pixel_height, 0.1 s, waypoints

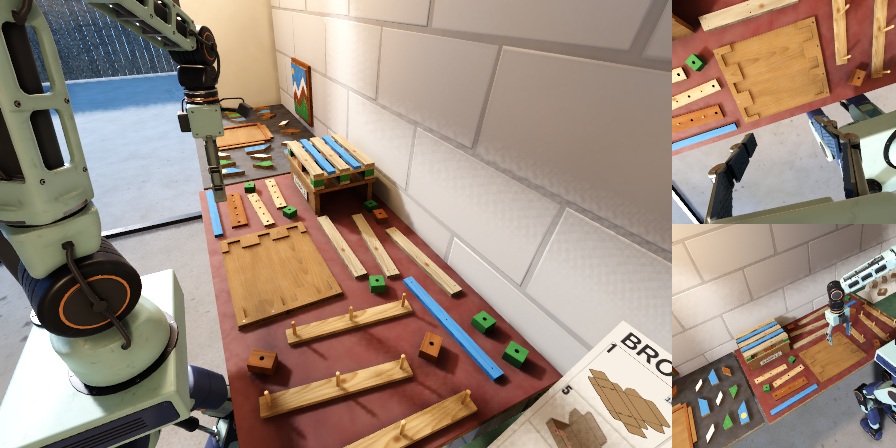R -273 359 651, -3 100 -8, 35 -7 -93, 96. Base. Camera 630, -1 59 81, 100 1 0

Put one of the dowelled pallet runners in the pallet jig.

R242207233499499500462 B500500500
